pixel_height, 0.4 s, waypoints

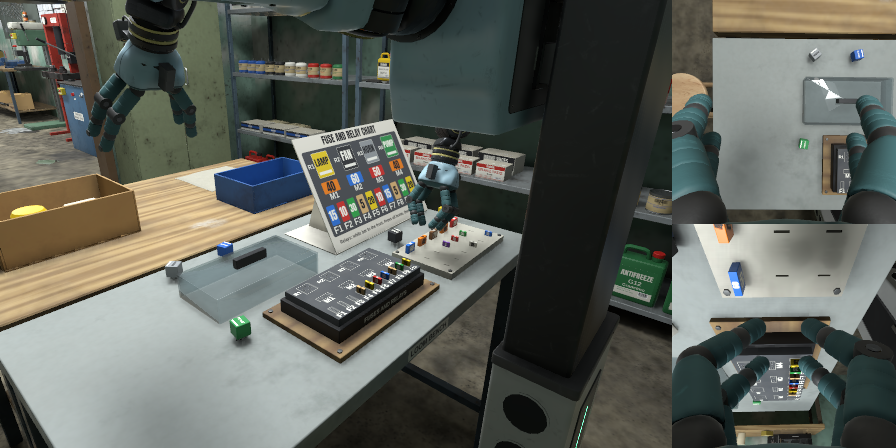R 207 378 922, -24 93 -29, 75 -2 -66, 27, tips 19 -22 131, 19 21 131, -19 21 131, -19 -21 131. L -284 123 665, -34 89 30, 67 0 74, 112, tips 19 66 131, 19 -66 131, -19 -66 131, -19 66 131. Base. Camera 491, 0 38 92, 100 0 0

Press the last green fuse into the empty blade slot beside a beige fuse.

R460208099502500501501t500500500i500500500m500500500r500500500 L145128368 B500500500
